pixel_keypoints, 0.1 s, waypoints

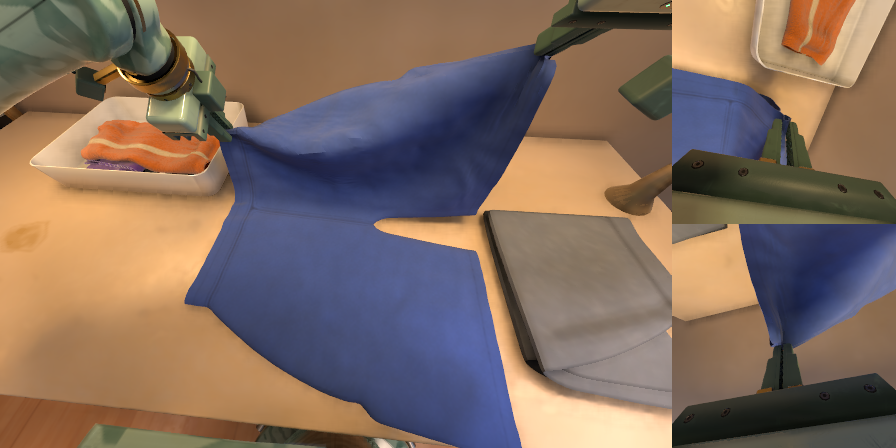R 231 -194 250, 6 -26 96, -100 -6 4, 2. L -188 -156 395, 5 13 99, 5 -99 12, 9. Base. Head 5 55. Camera 388, 0 -57 -82

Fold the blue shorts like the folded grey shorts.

R876107501724226501708225500 L333279494387349495386369497 B413500501 E501499
